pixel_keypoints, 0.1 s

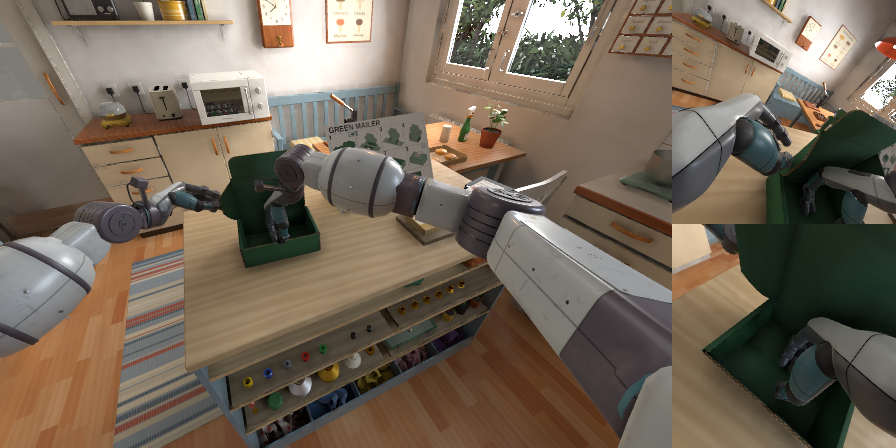R -166 45 797, 5 95 31, -55 -24 80, 30, tips 22 32 153, 30 84 154, 6 81 154. L -328 -59 744, 78 12 61, 46 55 -70, 11, tips 21 -42 153, 30 -74 155, 6 -74 155. Base. Head -19 38. Camera 552, 0 -79 -61

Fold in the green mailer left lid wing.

R440467513449529503441521513t500500500i500502500m499517506 L339453514389472500387461511t501510501i500498500m500497500 B500500500 E500500
